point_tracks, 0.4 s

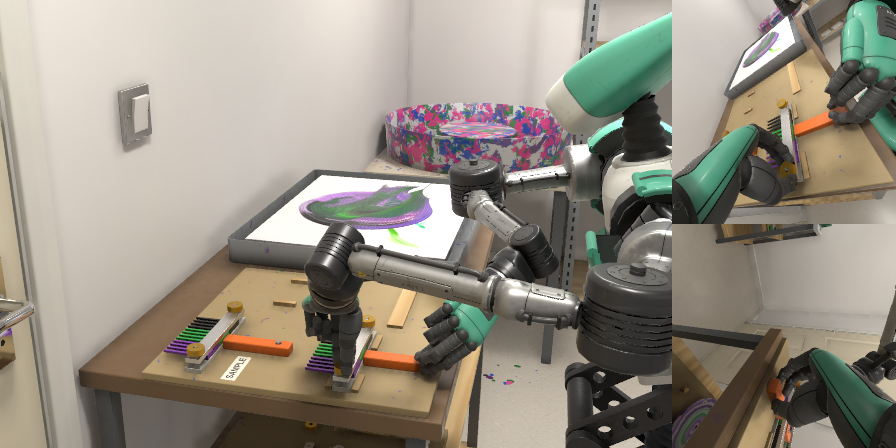R 131 192 1126, -73 55 40, -26 31 -92, 14, tips 15 31 125, 24 65 126, 6 55 123, -10 43 56, -22 42 51. L 12 191 1074, 1 95 31, 3 30 -95, 17, tips 17 -31 124, 23 -62 125, 6 -63 125, -10 -42 56, -22 -42 51. Base. Camera 577, 0 -95 -32
0: (493.0, 313.7, 1.079)
1: (427.4, 350.5, 1.142)
2: (423.8, 361.4, 1.111)
3: (0.015, 0.031, 0.125)
4: (0.024, 0.065, 0.126)
5: (0.006, 0.055, 0.123)
6: (-0.010, 0.043, 0.056)
7: (-0.022, 0.042, 0.051)
10: (343.1, 280.6, 1.038)
11: (343.9, 367.8, 1.057)
12: (342.8, 355.2, 1.092)
13: (0.017, -0.031, 0.124)
14: (0.023, -0.062, 0.125)
15: (0.006, -0.063, 0.125)
16: (-0.010, -0.042, 0.056)
17: (-0.022, -0.042, 0.051)
base: (0.000, 0.000, 0.000)

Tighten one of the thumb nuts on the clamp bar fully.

0: (492.9, 314.3, 1.080)
1: (426.6, 353.3, 1.136)
2: (424.5, 359.7, 1.118)
3: (0.018, 0.043, 0.122)
4: (0.023, 0.053, 0.123)
5: (0.006, 0.054, 0.123)
7: (-0.021, 0.042, 0.051)
10: (342.0, 280.5, 1.037)
11: (336.0, 363.5, 1.068)
12: (348.5, 358.9, 1.080)
13: (0.012, -0.044, 0.120)
14: (0.022, -0.054, 0.123)
15: (0.006, -0.056, 0.122)
16: (-0.011, -0.043, 0.055)
17: (-0.021, -0.042, 0.051)
